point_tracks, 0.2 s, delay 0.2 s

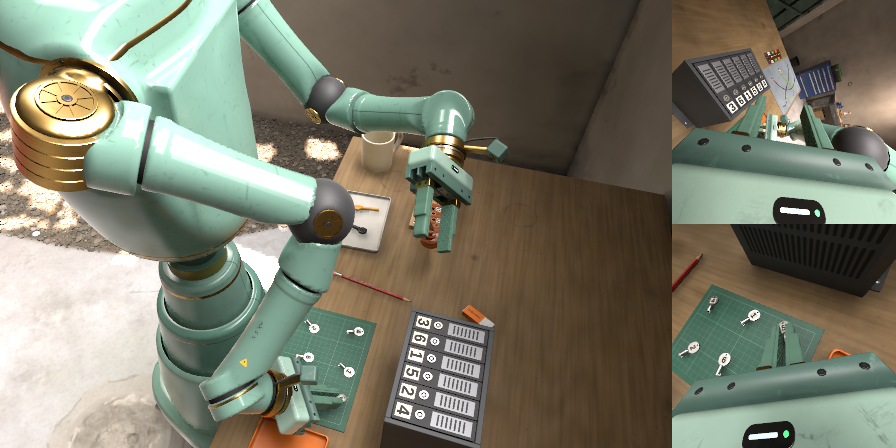R -6 296 900, 69 28 67, 33 70 -64, 6. L 140 18 763, -18 91 -38, -68 -40 -62, 49. Camera 882, 0 -68 -73
0: (277.8, 392.7, 0.820)
1: (329.2, 390.5, 0.908)
2: (334.2, 404.3, 0.891)
10: (441.2, 164.0, 0.809)
11: (418.4, 226.4, 0.742)
12: (445.3, 244.7, 0.784)

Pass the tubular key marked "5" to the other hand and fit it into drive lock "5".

0: (273.1, 383.2, 0.766)
1: (333.2, 375.1, 0.849)
2: (337.6, 386.4, 0.837)
10: (447.3, 179.5, 0.800)
11: (422.4, 242.8, 0.734)
12: (444.6, 260.9, 0.776)
